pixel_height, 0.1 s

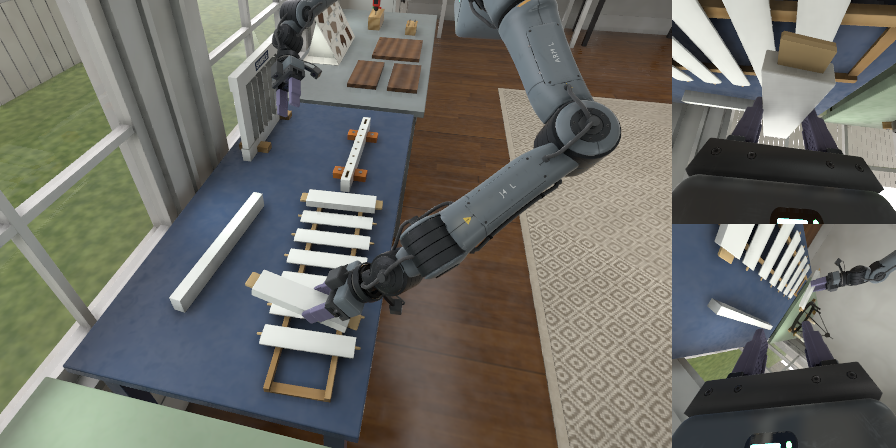R -127 494 985, 4 52 -85, 62 -68 -39, 50. L -37 648 461, -66 72 21, -32 -2 -95, 53. Base. Camera 767, 0 68 73, 100 0 0

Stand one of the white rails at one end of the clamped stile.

R288106272 L313278126502510511490 B500500500
